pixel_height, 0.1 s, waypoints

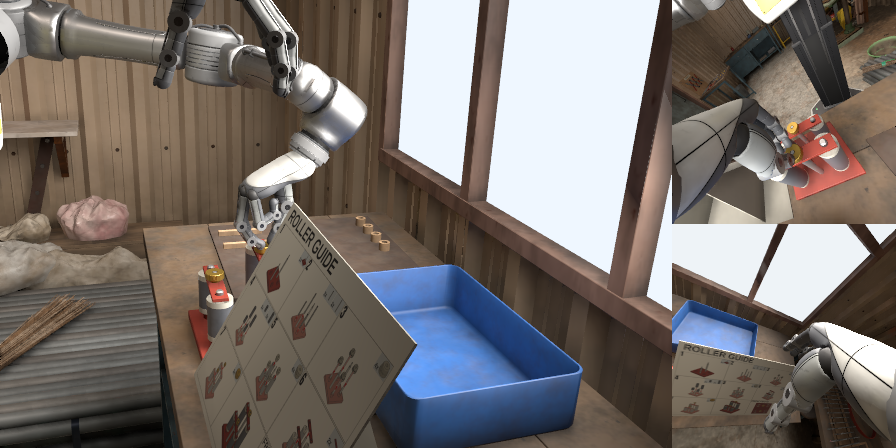R -111 99 716, 0 100 0, 100 0 -8, 104, tips 9 -10 133, 25 112 135, 7 113 135, -11 113 131. L -100 396 1036, -1 100 -1, 92 1 40, 8, tips 17 -39 133, 23 -65 134, 6 -61 133, -11 -46 61. Base. Camera 569, 1 33 94, 100 -4 0

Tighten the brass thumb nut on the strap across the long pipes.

R225077470500498500500 L263233179501500500526t497515501i503489501m501486502r500503510 B500500500
